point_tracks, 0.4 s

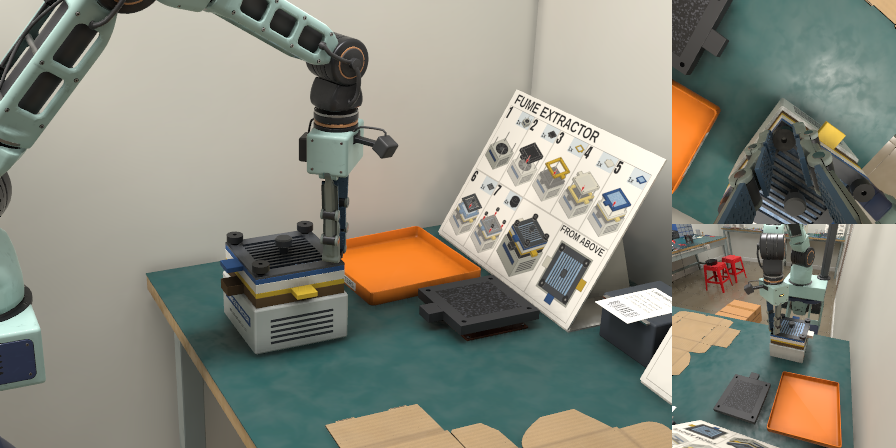R -2 29 1627, -1 92 39, -27 37 -89, 23. Base. Camera 806, 1 -92 -38
0: (334.5, 166.1, 1.580)
1: (337.5, 236.9, 1.646)
2: (329.6, 248.2, 1.608)
base: (0.000, 0.000, 0.000)

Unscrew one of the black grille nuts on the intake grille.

0: (334.0, 166.8, 1.580)
1: (350.0, 240.7, 1.636)
2: (316.0, 246.1, 1.616)
